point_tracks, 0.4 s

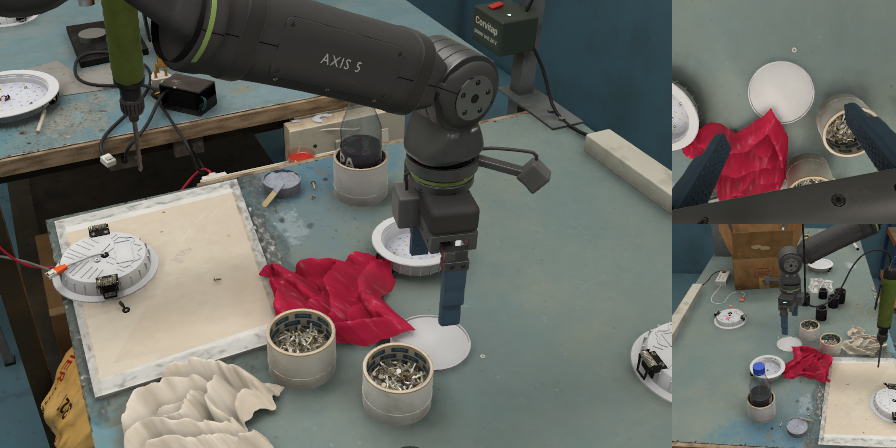R 104 56 864, 1 82 57, 17 56 -81, 110. Camera 640, -1 -82 -57
0: (439.7, 179.4, 0.796)
1: (417.3, 240.9, 0.917)
2: (449.8, 315.8, 0.811)

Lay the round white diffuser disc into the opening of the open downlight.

0: (440.2, 195.0, 0.812)
1: (414.8, 253.6, 0.932)
2: (454.6, 327.8, 0.828)
